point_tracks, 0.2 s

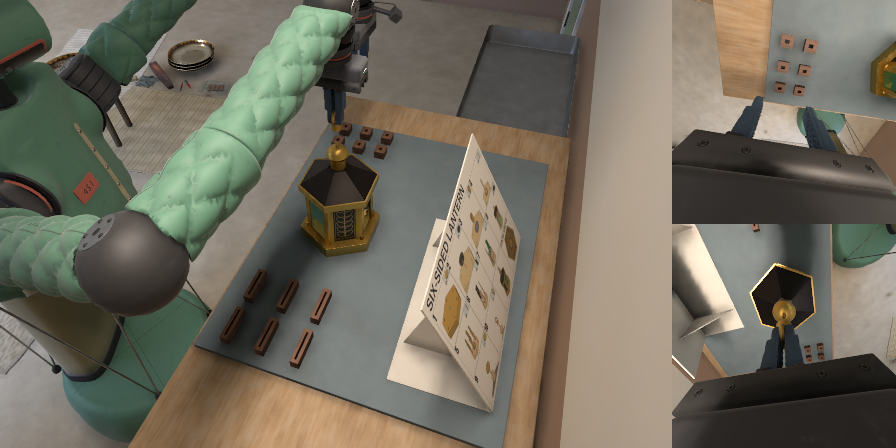R 0 -202 957, 4 67 74, -93 -24 26, 5. L 55 -388 1249, 3 66 75, -41 69 -59, 56. Base. Camera 918, -3 -66 -75
0: (332.3, 56.7, 0.868)
1: (341.2, 116.3, 0.954)
2: (328.5, 113.8, 0.961)
10: (357.6, 16.9, 1.159)
11: (351.6, 72.3, 1.226)
12: (363.5, 56.5, 1.271)
base: (0.000, 0.000, 0.000)

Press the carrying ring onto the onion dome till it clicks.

0: (333.4, 62.4, 0.875)
1: (340.8, 120.8, 0.961)
2: (330.9, 118.7, 0.966)
10: (358.0, 17.3, 1.159)
11: (351.9, 72.6, 1.226)
12: (363.8, 56.8, 1.271)
